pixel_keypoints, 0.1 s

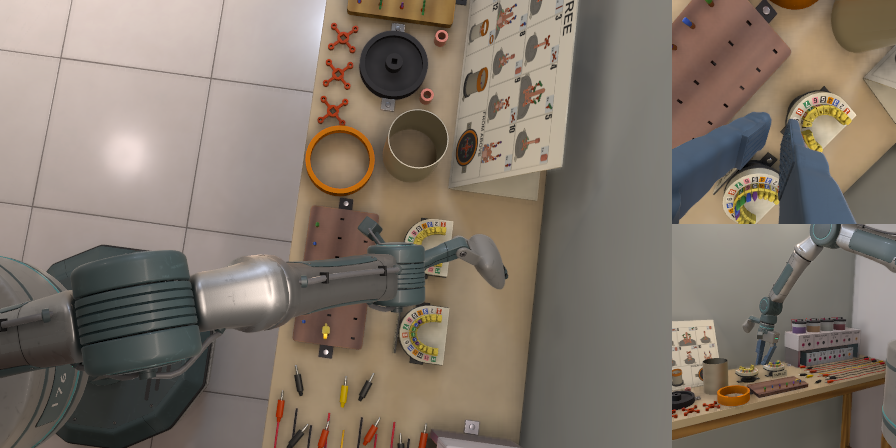R 106 60 1214, 12 -2 99, 93 -35 -12, 15. Base. Camera 1301, 1 -13 -99

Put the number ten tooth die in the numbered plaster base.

R558564500547568499567552501 B500500500
